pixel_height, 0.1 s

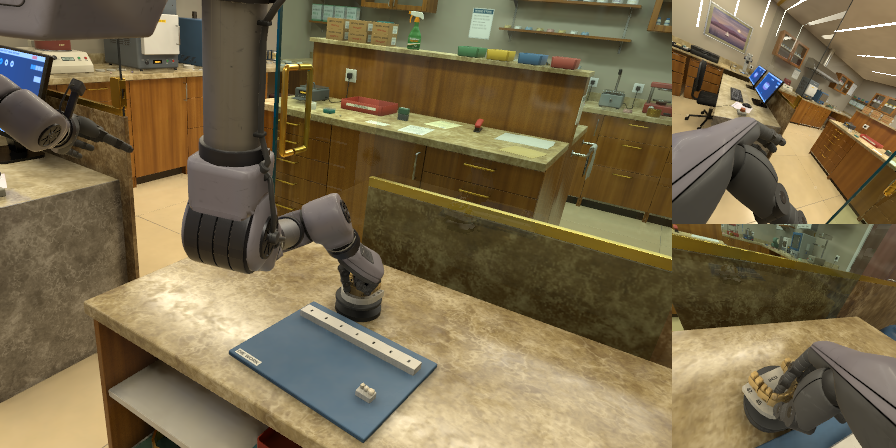R 81 515 898, -17 94 30, 97 11 22, 0, tips 13 37 124, 21 57 125, 5 45 63, -12 43 55, -28 40 51. L -429 270 976, 54 47 70, 78 3 -63, 96, tips 15 12 123, 26 -105 124, 5 -106 125, -16 -106 122, -40 -102 103. Base. Camera 580, 3 39 92, 100 -9 0

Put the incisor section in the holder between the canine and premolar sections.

R352285067499500500500t508525489i498474486m500500499r500500500l500500500 L109140310 B500500500
